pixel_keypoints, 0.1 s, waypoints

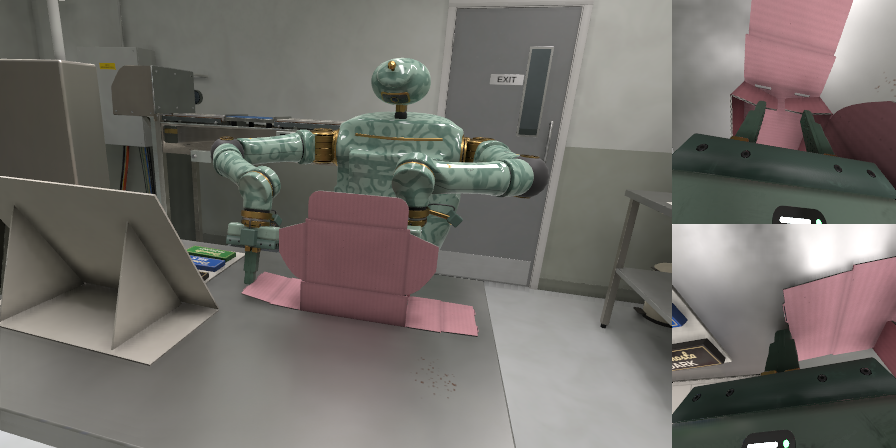R -193 123 908, -11 99 3, 98 11 -15, 0. L 138 112 817, -5 96 27, -25 25 -94, 49. Base. Camera 400, 4 -96 -28

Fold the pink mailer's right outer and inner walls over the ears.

R423495512411573499420575497 L572505501565601499569579505 B500500500
